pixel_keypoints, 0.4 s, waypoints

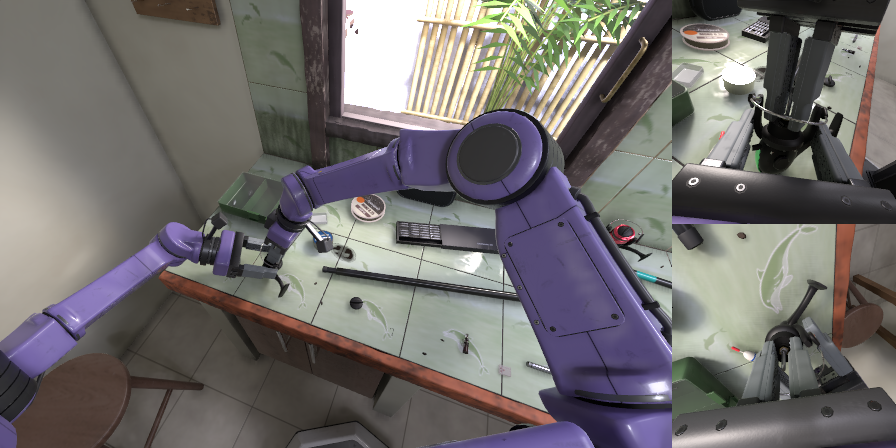R -138 72 695, -38 64 67, -37 56 -74, 16. L -151 86 708, 92 20 33, 7 74 -67, 62. Base. Head -9 50. Camera 656, 0 -64 -77

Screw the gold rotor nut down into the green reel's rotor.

R454495500437534495443556505 L382539500434572506437535497 B500500500
